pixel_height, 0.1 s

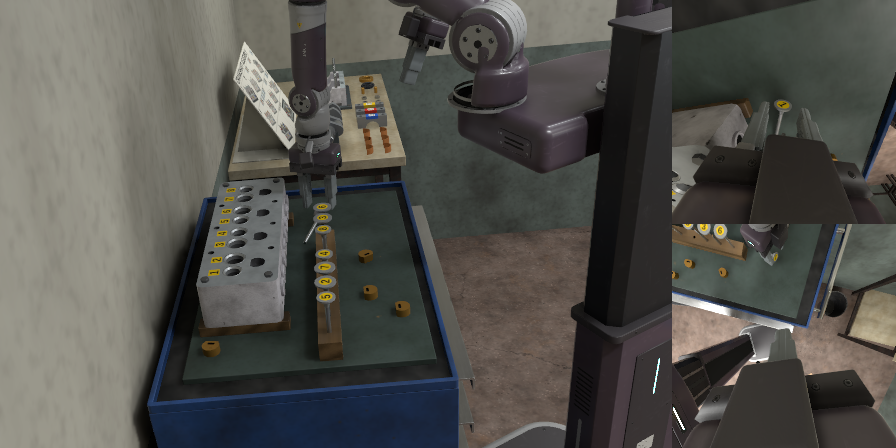R 111 463 1430, -36 92 -18, -45 0 89, 0. L -86 675 1324, 0 100 1, 95 1 -32, 42. Base. Camera 736, -4 48 87, 100 8 0

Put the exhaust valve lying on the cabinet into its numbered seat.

R408077272 L318200060500500500500
